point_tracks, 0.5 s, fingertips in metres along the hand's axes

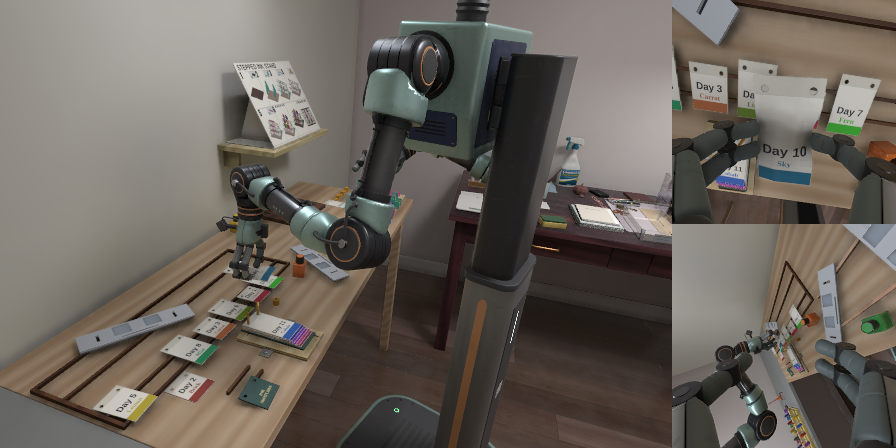R 77 -126 1257, -78 59 -22, 44 76 48, 67, tips 0 -43 142, 12 41 143, -12 41 143. L -207 120 1050, -7 93 35, 24 -33 91, 47, tips 0 33 131, 12 -31 131, -12 -31 130. Base. Camera 615, 5 -92 -39
0: (392.3, 156.7, 1.283)
1: (355.1, 167.3, 1.236)
2: (367.3, 191.5, 1.278)
3 thumb: (0.000, -0.043, 0.142)
4 index: (0.012, 0.041, 0.143)
5 middle: (-0.012, 0.041, 0.143)
10: (249.8, 226.6, 1.008)
11: (255.5, 266.7, 1.081)
12: (243.8, 278.6, 1.019)
13 thumb: (0.000, 0.033, 0.131)
14 index: (0.012, -0.031, 0.131)
15 middle: (-0.012, -0.031, 0.130)
base: (0.000, 0.000, 0.000)

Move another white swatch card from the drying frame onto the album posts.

0: (392.3, 156.7, 1.282)
1: (355.1, 167.4, 1.236)
2: (367.3, 191.5, 1.278)
3 thumb: (0.000, -0.043, 0.141)
10: (272.4, 248.0, 0.918)
11: (278.2, 291.4, 0.988)
12: (264.1, 304.4, 0.930)
13 thumb: (0.000, 0.032, 0.130)
14 index: (0.012, -0.030, 0.130)
15 middle: (-0.012, -0.030, 0.130)
